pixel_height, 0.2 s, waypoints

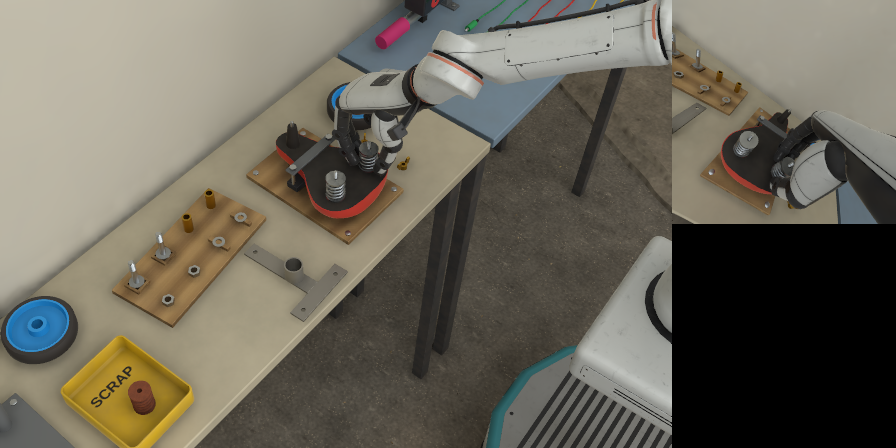R 55 1067 995, 0 100 -1, -76 1 64, 27, tips 21 41 177, 34 87 178, 9 92 178, -14 61 79, -31 60 72. Base. Camera 1146, 0 78 62, 100 0 0

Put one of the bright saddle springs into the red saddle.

R366151092500499500518t500490499i500515499m500509499r500498505l500497503 B500500500
